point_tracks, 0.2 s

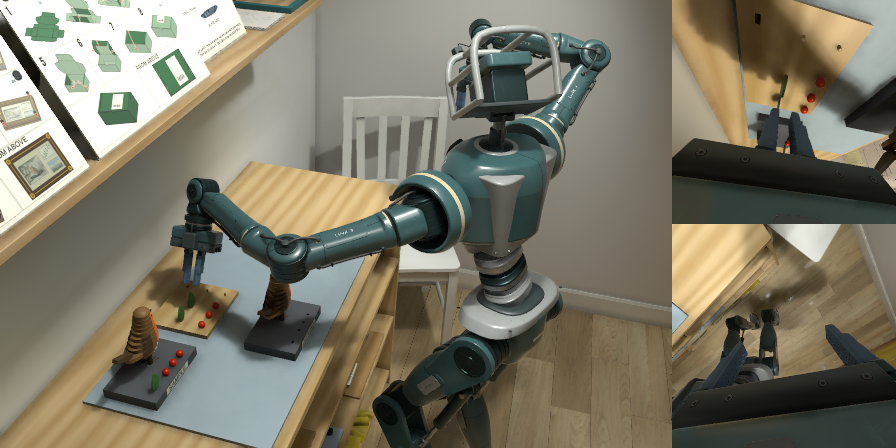R 381 -330 2042, -2 85 53, 68 -38 63, 110. L -340 130 1717, -15 98 9, 96 17 -24, 15. Base. Camera 1979, 2 -85 -53
0: (476.5, 63.8, 1.978)
1: (457.9, 111.6, 2.001)
2: (484.1, 98.8, 2.082)
10: (197.2, 228.1, 1.706)
11: (197.4, 279.6, 1.713)
12: (183.9, 276.9, 1.721)
base: (0.000, 0.000, 0.000)

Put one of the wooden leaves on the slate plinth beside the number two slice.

0: (476.7, 63.8, 1.978)
1: (458.1, 111.6, 2.000)
2: (484.3, 98.9, 2.082)
10: (195.7, 233.0, 1.718)
11: (195.7, 284.2, 1.724)
12: (182.3, 281.5, 1.733)
